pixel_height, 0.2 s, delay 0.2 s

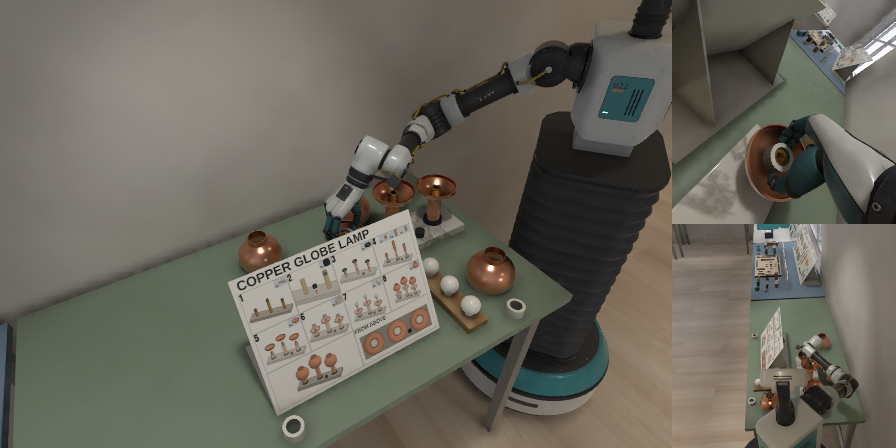R -11 743 858, -1 100 1, -78 0 -63, 48, tips 16 15 124, 24 78 125, 7 78 125, -10 41 61, -22 40 55. Base. Camera 857, -3 64 77, 100 5 0

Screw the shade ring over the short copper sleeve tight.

R344232115499425499499t500501500i500500500m500500500r500498503l501500503 B500500500
